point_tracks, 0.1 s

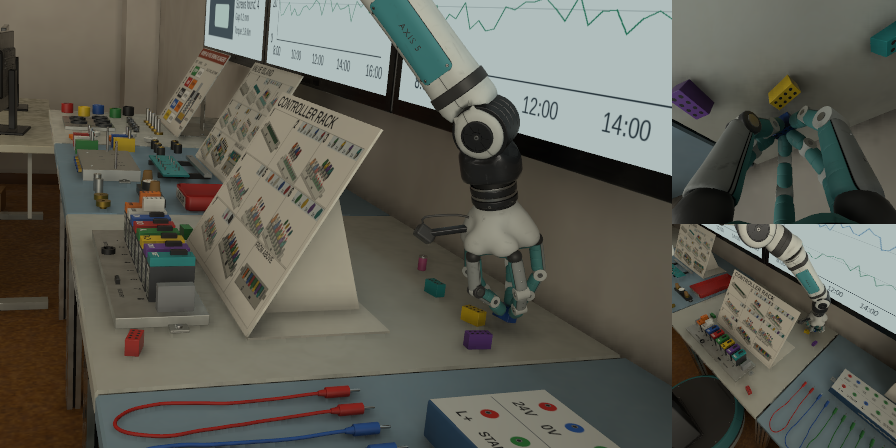R 234 107 1103, 18 91 38, 85 -34 40, 8, tips 0 -13 145, 21 -5 145, 6 10 145, -6 10 144, -20 -5 145. Base. Camera 1160, 9 -97 -24
0: (496.7, 221.4, 1.058)
1: (498.4, 305.0, 1.097)
2: (514.2, 297.2, 1.109)
3: (0.000, -0.013, 0.145)
4: (0.021, -0.005, 0.145)
5: (0.006, 0.010, 0.145)
6: (-0.006, 0.010, 0.144)
7: (-0.020, -0.005, 0.145)
base: (0.000, 0.000, 0.000)

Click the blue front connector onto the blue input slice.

0: (497.7, 215.5, 1.056)
1: (501.6, 298.3, 1.097)
2: (512.8, 292.9, 1.105)
3: (0.000, 0.005, 0.134)
4: (-0.008, -0.002, 0.126)
5: (-0.002, -0.010, 0.130)
6: (0.003, -0.009, 0.129)
7: (0.009, -0.001, 0.126)
